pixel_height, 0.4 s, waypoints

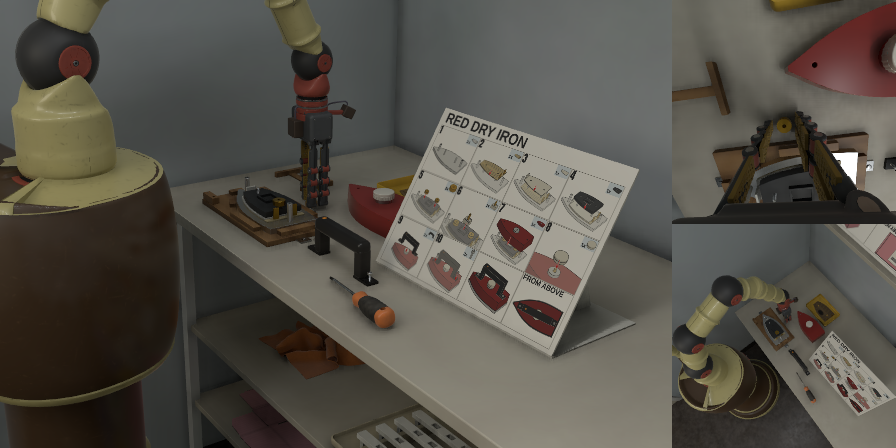R -44 672 1862, 0 100 0, 47 0 -88, 36. Base. Camera 701, 0 37 93, 100 -1 0

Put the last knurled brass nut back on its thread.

R311193028500500499479 B500500500
